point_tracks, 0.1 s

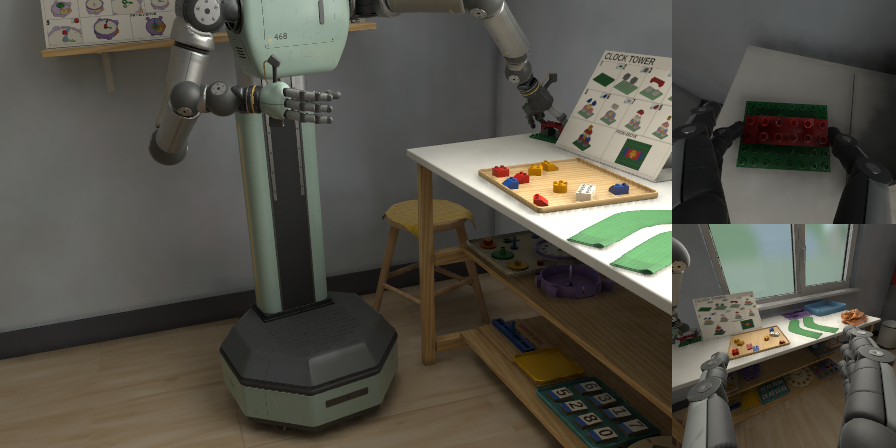R -14 -260 1427, 99 5 -11, -12 36 -92, 126, tips 0 -75 145, 23 74 147, 0 74 147, -23 74 147. L 670 -307 2063, 62 58 53, 43 31 -85, 92, tips 0 58 145, 23 -78 145, 0 -52 146, -23 -78 145. Base. Camera 1253, -7 -94 -34
0: (273.0, 99.0, 1.441)
1: (332.7, 94.1, 1.495)
2: (323.8, 107.6, 1.360)
3: (0.000, -0.075, 0.145)
4: (0.023, 0.074, 0.147)
5: (0.000, 0.074, 0.147)
6: (-0.023, 0.074, 0.147)
10: (535.2, 96.3, 1.999)
11: (566.2, 126.5, 2.015)
12: (540.6, 119.7, 2.110)
13: (0.000, 0.058, 0.145)
14: (0.023, -0.078, 0.145)
15: (0.000, -0.052, 0.146)
16: (-0.023, -0.078, 0.145)
base: (0.000, 0.000, 0.000)

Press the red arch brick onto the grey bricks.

0: (273.1, 98.8, 1.441)
1: (332.8, 93.9, 1.495)
2: (323.9, 107.3, 1.360)
10: (535.3, 96.2, 1.999)
11: (566.2, 126.5, 2.016)
12: (540.6, 119.7, 2.110)
13: (0.000, 0.059, 0.145)
14: (0.023, -0.077, 0.145)
15: (0.000, -0.052, 0.147)
16: (-0.023, -0.077, 0.145)
